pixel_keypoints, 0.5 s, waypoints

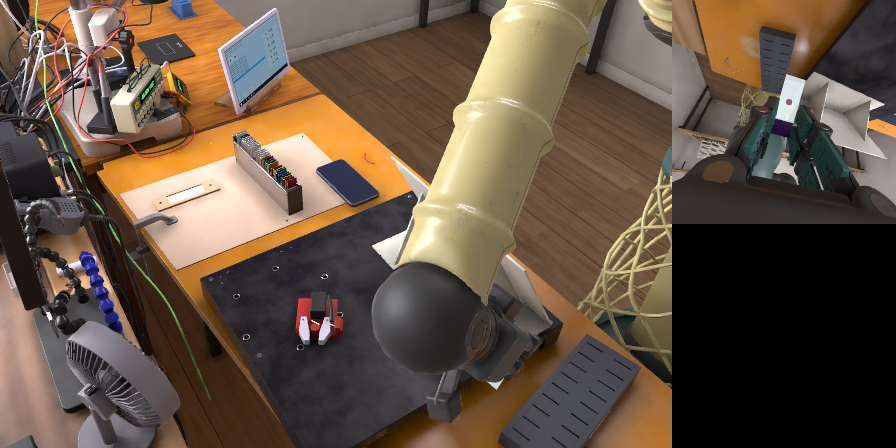R 185 130 674, 49 25 83, -65 -53 54, 24. Base. Camera 824, -1 -74 -67

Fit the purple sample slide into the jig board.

R512492665540578648530564627 B500500500
